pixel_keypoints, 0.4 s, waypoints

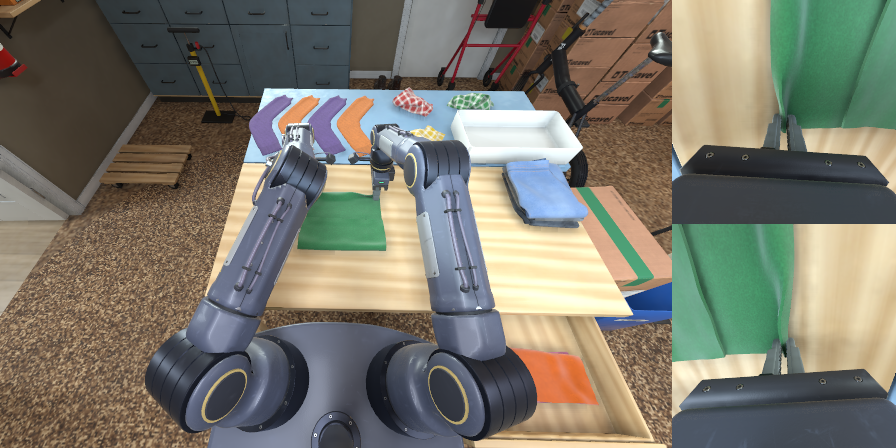R 136 -98 910, -1 64 77, 3 -77 64, 7. L -103 -102 913, -1 64 77, -3 77 -64, 9. Base. Camera 1529, 0 -54 -84

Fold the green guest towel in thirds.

R543416503539461505538456498 L466414504469460505470454498 B500500500
